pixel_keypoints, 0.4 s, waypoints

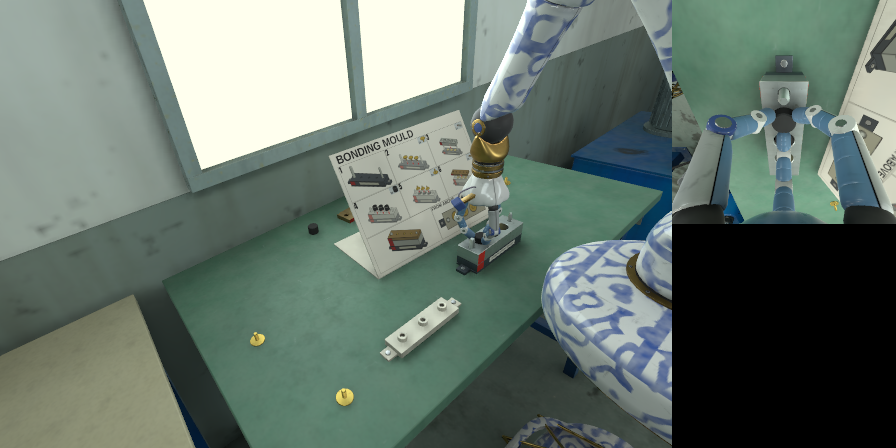R 326 23 812, 13 85 52, -12 -50 86, 24, tips 0 -20 146, 18 9 146, -18 10 146. Base. Camera 1375, -12 -85 -52

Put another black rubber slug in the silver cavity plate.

R648442502649523498638505505t500499500i502501500m499501500 B500500500
